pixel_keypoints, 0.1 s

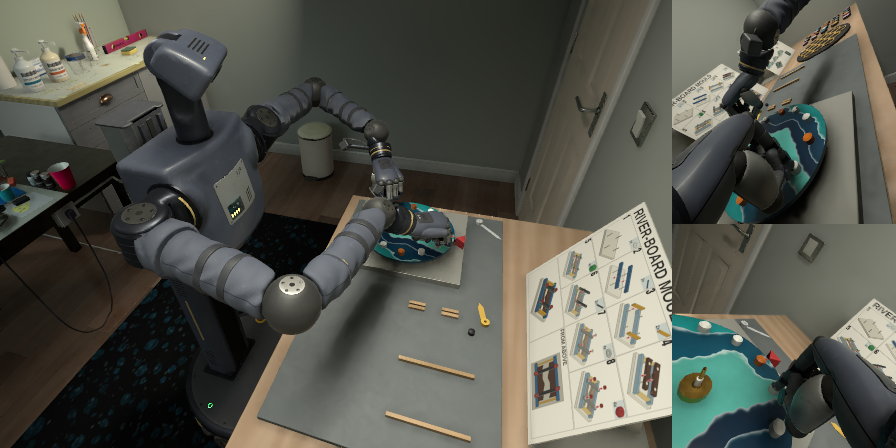R 253 44 966, 36 61 70, 91 -41 -10, 0, tips 21 44 80, 17 52 126, 6 44 74, -10 40 66, -22 39 60. L 132 -48 1086, 6 93 35, -17 -34 93, 0, tips 21 -44 80, 18 -46 124, 6 -44 74, -10 -40 66, -22 -39 60. Base. Camera 742, -5 -77 -64

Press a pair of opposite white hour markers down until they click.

R592493519595539517602534518t500500500i501495499m500500500r500500500l500500501 L546424514544483516546486517t500499500i500498501m500500500r500500500l500500500 B500500500
